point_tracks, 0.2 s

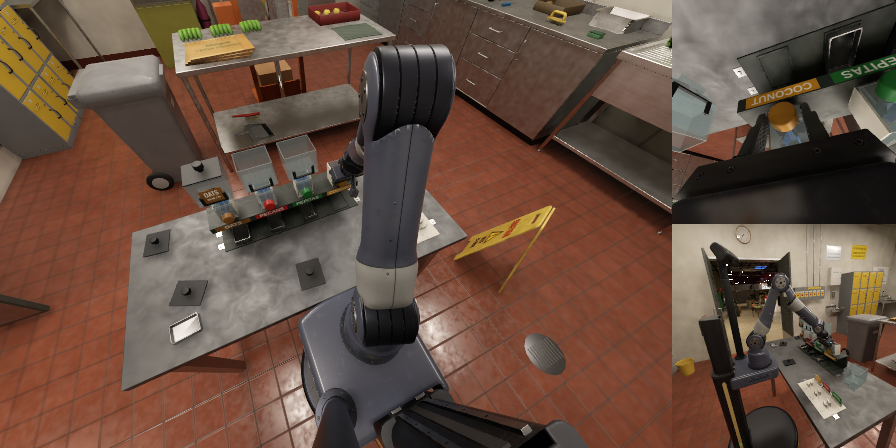R 20 -159 821, -20 13 97, -91 34 -23, 47. Base. Head -24 56. Camera 751, 0 -56 -83
0: (348.9, 167.4, 0.705)
1: (348.6, 177.0, 0.829)
2: (332.1, 182.4, 0.814)
base: (0.000, 0.000, 0.000)
head: (-0.411, 0.981)

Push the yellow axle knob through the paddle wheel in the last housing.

0: (349.0, 167.5, 0.704)
1: (349.0, 177.1, 0.829)
2: (331.9, 182.6, 0.813)
head: (-0.410, 0.980)
